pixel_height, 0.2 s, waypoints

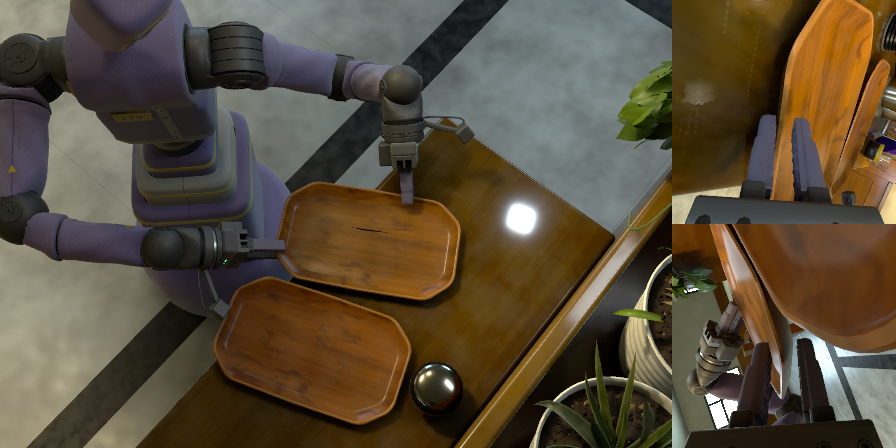R -116 1146 430, 91 40 13, -40 92 -6, 19. L 99 1140 523, 7 64 -77, -13 -75 -64, 12. Camera 1161, -1 92 38, 100 2 0

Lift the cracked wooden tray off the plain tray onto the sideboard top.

R274250015500500500481 L406195020499500500491
